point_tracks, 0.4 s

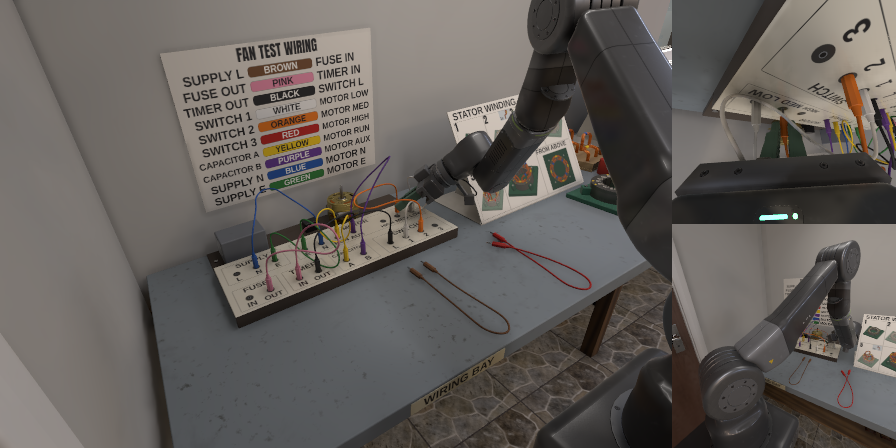R 169 -52 970, -68 50 54, -28 50 -82, 10. Base. Camera 1335, -9 -87 -49
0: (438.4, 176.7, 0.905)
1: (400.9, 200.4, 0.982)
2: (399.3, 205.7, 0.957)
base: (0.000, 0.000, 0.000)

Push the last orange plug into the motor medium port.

0: (438.2, 178.9, 0.908)
1: (400.6, 203.2, 0.980)
2: (399.5, 206.7, 0.964)
